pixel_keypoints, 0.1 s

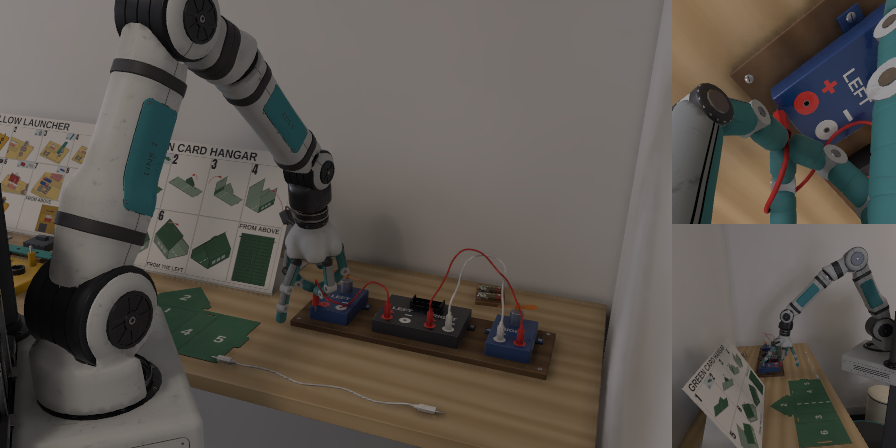R -36 127 1297, 4 88 47, 93 14 -34, 2, tips 0 -10 130, 95 -31 143, 7 7 131, -5 6 131, -90 -29 145. Base. Camera 617, 3 -94 -33

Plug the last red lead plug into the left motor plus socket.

R475507495475592494483594496t500501499i507498495m498500500r502498498l497499498 B500500500
